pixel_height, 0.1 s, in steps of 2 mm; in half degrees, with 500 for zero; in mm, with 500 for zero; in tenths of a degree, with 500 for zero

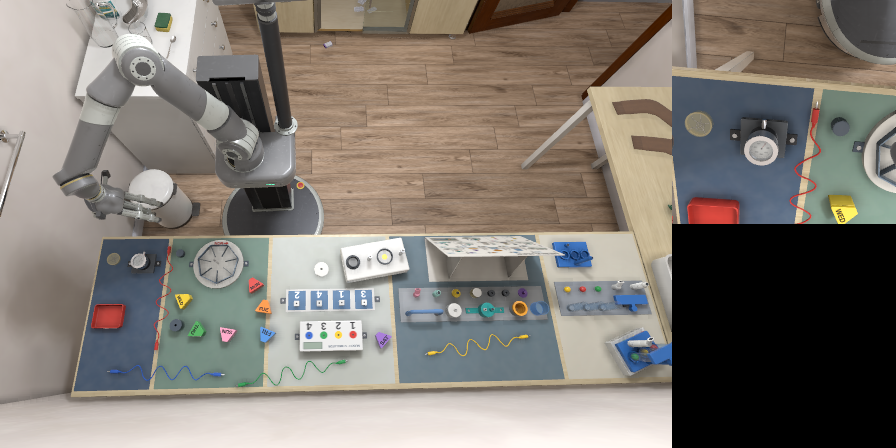R -719 1244 463, 0 100 0, 100 0 6, 152, tips 0 -93 176, 30 120 161, 0 90 178, -30 120 161. Base. Camera 2279, 3 94 33, 100 -3 0

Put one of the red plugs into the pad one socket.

R124213517t500500500i500505496r500505496 B500500500
